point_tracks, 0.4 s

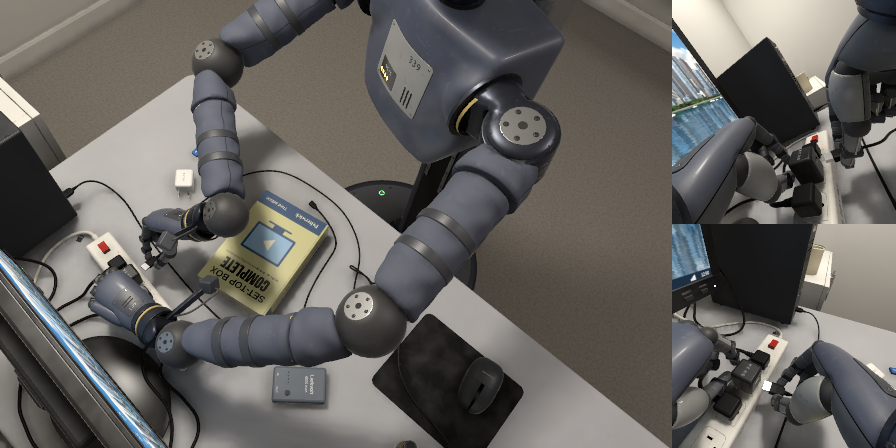R -336 63 1047, -38 71 60, -74 -62 26, 2, tips 15 34 124, 17 59 126, 7 44 65, -10 41 57, -22 41 52. L -388 109 1008, -46 3 89, 67 67 33, 1, tips 12 -35 123, 17 -58 126, 6 -43 74, -10 -41 65, -21 -39 59. Base. Camera 1028, 7 -47 -88
0: (166.2, 210.5, 0.976)
1: (157.0, 261.0, 1.044)
2: (149.1, 253.3, 1.050)
3: (0.015, 0.034, 0.124)
4: (0.017, 0.059, 0.126)
5: (0.007, 0.044, 0.065)
6: (-0.010, 0.041, 0.057)
7: (-0.022, 0.041, 0.052)
10: (125.6, 289.3, 0.901)
11: (121.2, 288.0, 1.011)
12: (111.9, 280.6, 1.004)
13: (0.012, -0.035, 0.123)
14: (0.017, -0.058, 0.126)
15: (0.006, -0.043, 0.074)
16: (-0.010, -0.041, 0.065)
17: (-0.021, -0.039, 0.059)
base: (0.000, 0.000, 0.000)

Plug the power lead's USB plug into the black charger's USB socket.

0: (157.6, 209.5, 0.964)
1: (155.9, 258.5, 1.041)
2: (148.2, 252.1, 1.046)
3: (0.018, 0.051, 0.118)
4: (0.019, 0.043, 0.120)
5: (0.007, 0.045, 0.063)
6: (-0.011, 0.042, 0.056)
7: (-0.022, 0.042, 0.051)
10: (125.7, 289.4, 0.901)
11: (121.0, 288.0, 1.011)
12: (112.1, 281.0, 1.004)
13: (0.016, -0.045, 0.120)
14: (0.019, -0.043, 0.121)
15: (0.006, -0.043, 0.069)
16: (-0.010, -0.040, 0.060)
17: (-0.020, -0.039, 0.055)
